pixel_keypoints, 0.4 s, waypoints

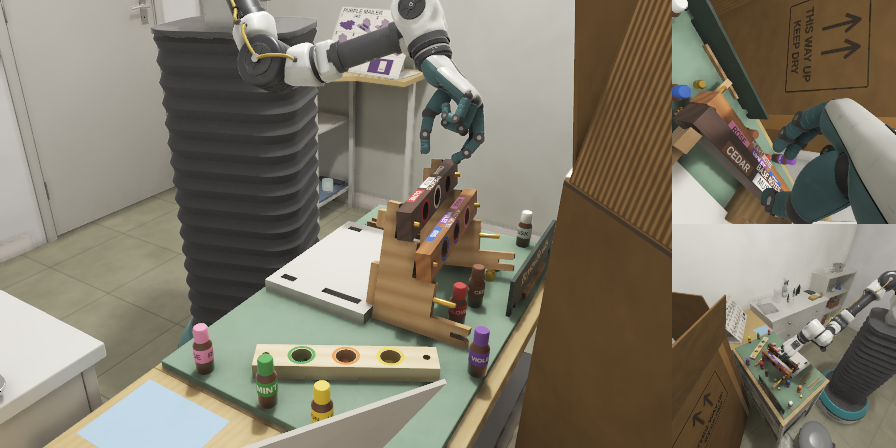R 166 -116 893, -31 95 3, 90 31 -31, 36, tips 14 21 125, 23 72 126, 7 72 126, -10 40 66, -21 39 60. Base. Camera 513, 0 -90 -43

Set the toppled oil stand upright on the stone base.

R625300501580397495616416494t500500500i500500500m500500500r500500500l500500500 B500500500
